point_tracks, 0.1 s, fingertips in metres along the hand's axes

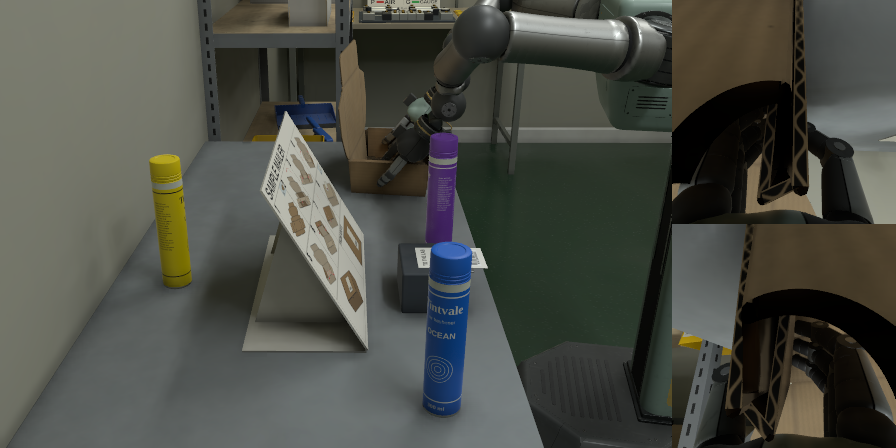R 153 -214 1916, -63 66 42, -18 40 -90, 11, tips 0 -12 143, 23 19 145, 0 17 146, -23 14 146. L 110 -104 1684, -58 68 45, -21 40 -89, 3, tips 0 10 143, 23 -11 144, 0 -10 145, -23 -10 145. Base. Camera 624, -1 -91 -40
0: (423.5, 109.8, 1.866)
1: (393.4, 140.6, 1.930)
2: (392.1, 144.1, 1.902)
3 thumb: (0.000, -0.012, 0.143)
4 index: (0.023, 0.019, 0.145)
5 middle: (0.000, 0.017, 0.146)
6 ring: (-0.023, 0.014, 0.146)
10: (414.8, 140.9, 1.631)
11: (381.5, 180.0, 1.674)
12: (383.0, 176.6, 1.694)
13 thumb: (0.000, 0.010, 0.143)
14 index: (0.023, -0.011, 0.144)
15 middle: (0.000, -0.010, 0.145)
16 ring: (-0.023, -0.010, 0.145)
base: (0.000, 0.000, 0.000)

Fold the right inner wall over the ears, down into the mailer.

0: (424.4, 111.8, 1.867)
1: (392.7, 141.8, 1.926)
2: (391.9, 144.1, 1.908)
3 thumb: (0.000, 0.007, 0.133)
4 index: (0.023, 0.007, 0.142)
5 middle: (0.000, 0.004, 0.141)
6 ring: (-0.023, 0.004, 0.142)
10: (417.3, 142.7, 1.635)
11: (381.9, 180.1, 1.676)
12: (383.0, 177.2, 1.694)
13 thumb: (0.000, -0.009, 0.133)
14 index: (0.023, 0.002, 0.139)
15 middle: (0.000, 0.001, 0.141)
16 ring: (-0.023, 0.002, 0.140)
